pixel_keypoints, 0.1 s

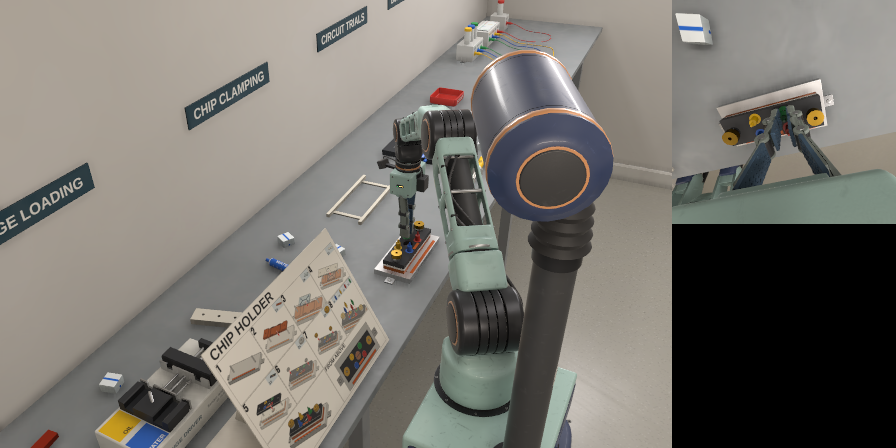R 187 11 1690, 4 84 54, 48 -49 73, 11. Base. Camera 1011, -4 -84 -55

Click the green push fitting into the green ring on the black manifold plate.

R570449502568510504570505500 B500500500
